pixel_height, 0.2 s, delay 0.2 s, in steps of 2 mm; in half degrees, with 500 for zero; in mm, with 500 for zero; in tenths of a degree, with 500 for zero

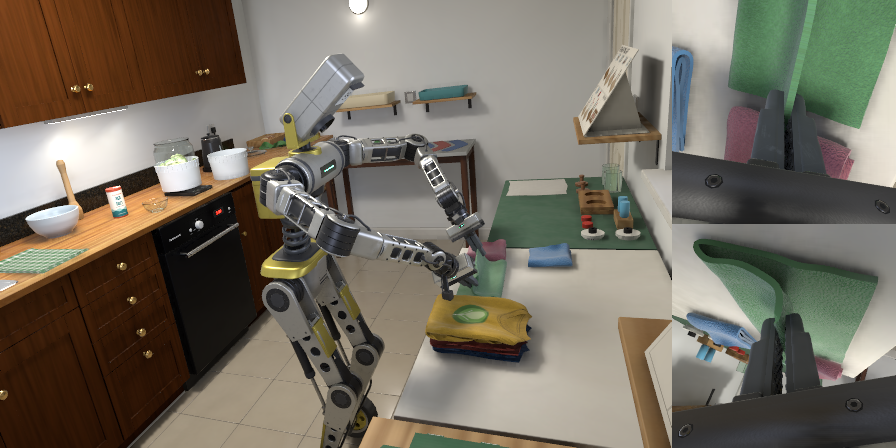R 299 657 1315, 59 66 46, -81 50 32, 5. L 378 655 1514, 39 85 -36, -80 50 33, 3. Base. Camera 1501, -4 31 95, 99 14 0

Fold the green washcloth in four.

R467284418495501492502 L476254419496500491497
